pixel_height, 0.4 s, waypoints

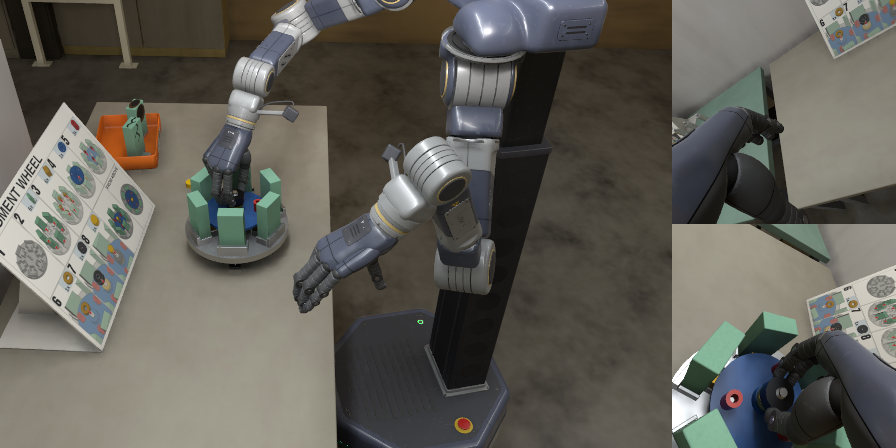R -175 857 1108, 1 100 0, -47 0 -88, 30, tips 15 24 124, 23 69 125, 6 68 126, -10 42 56, -22 41 51. L 33 713 704, 0 100 0, 98 0 22, 96, tips 15 12 123, 21 -106 124, 4 -106 125, -13 -107 122, -28 -104 102. Base. Camera 987, 2 64 77, 100 -4 0

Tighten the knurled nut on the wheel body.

R234193130502594500485t503520495i498488497m500489496r500502499l501499500 L340287274 B500500500
